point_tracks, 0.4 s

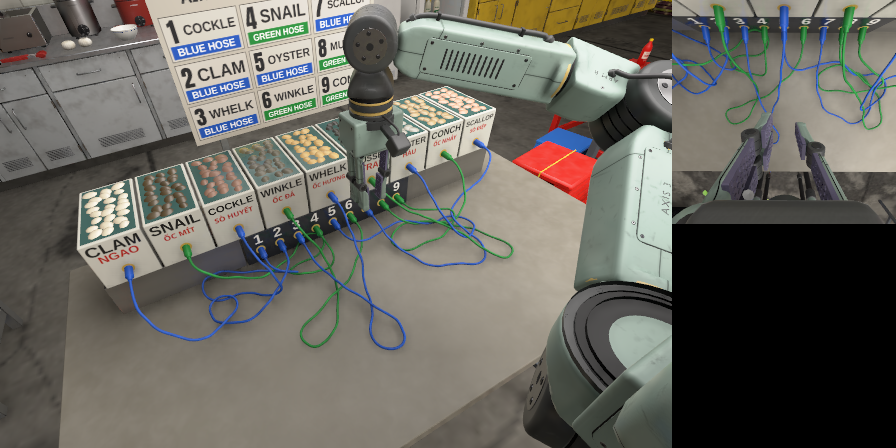R 60 -56 623, 6 74 67, 88 -35 31, 29. Base. Camera 608, -6 -74 -67
0: (369.7, 127.7, 0.543)
1: (357.3, 195.6, 0.616)
2: (381.2, 186.6, 0.631)
base: (0.000, 0.000, 0.000)

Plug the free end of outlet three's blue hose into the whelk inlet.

0: (369.6, 127.9, 0.544)
1: (346.2, 200.1, 0.609)
2: (391.5, 182.9, 0.638)
